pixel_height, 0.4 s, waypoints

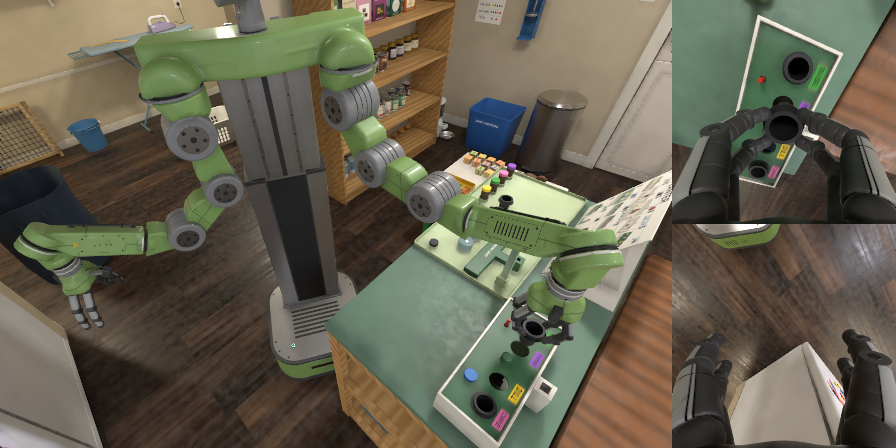R -728 746 516, 0 100 0, 13 0 -99, 126, tips 18 -74 147, 18 74 147, -18 74 147, -18 -74 147. L 385 679 351, 0 100 0, 89 0 -46, 28, tips 19 21 146, 18 -23 147, -18 -22 147, -18 21 146. Base. Camera 853, -5 69 72, 100 8 0

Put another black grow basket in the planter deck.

R103301106500500500500m500500500r500500500 L533329169500500500485t500496499i500508498m500507498r500492498 B500500500
